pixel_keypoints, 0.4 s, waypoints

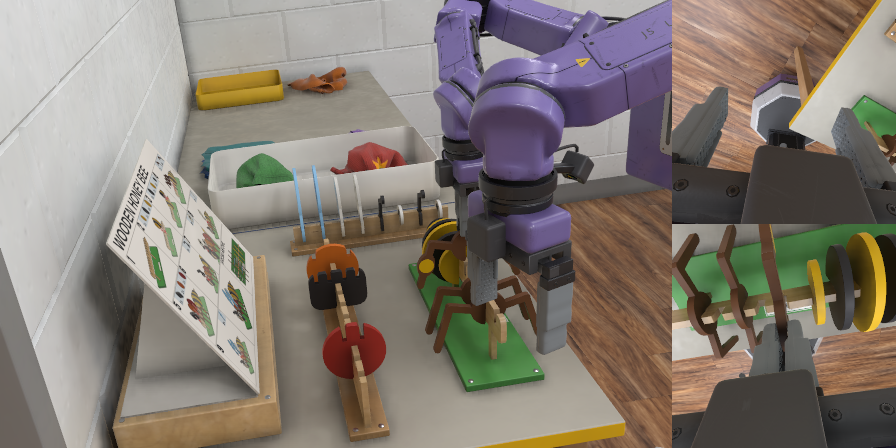R 212 3 1147, 10 90 42, -12 -41 90, 8. L 180 89 713, 10 90 42, -43 -35 83, 94. Base. Camera 688, -10 -90 -42

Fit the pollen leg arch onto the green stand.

R629424509632529514628521507 L679469500 B500500500
